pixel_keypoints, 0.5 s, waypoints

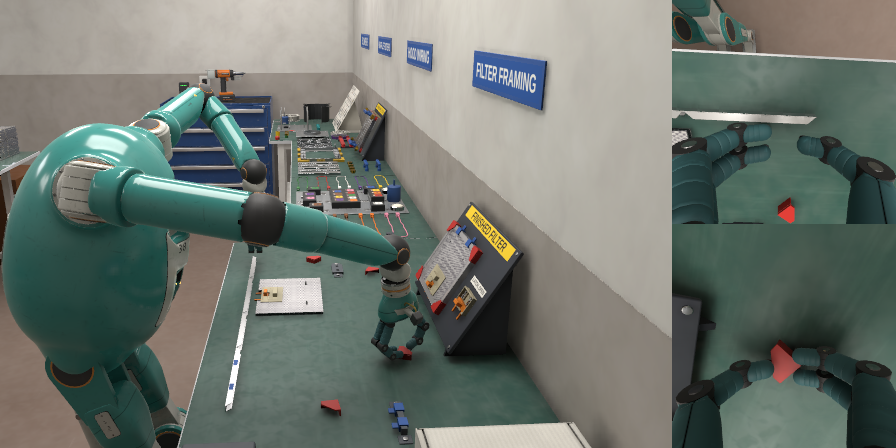R 143 273 1342, 14 92 36, -87 29 -41, 17, tips 0 -18 130, 12 16 131, -12 16 131. L -232 77 1843, 0 95 30, -6 -30 95, 24, tips 0 21 130, 12 -20 130, -12 -20 130. Base. Camera 676, 0 -95 -30

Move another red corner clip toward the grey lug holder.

R561605489571677487563682492t500505497i500496498m500496498 L419479500421533502420543498t500500500i500500500m500500500 B500500500
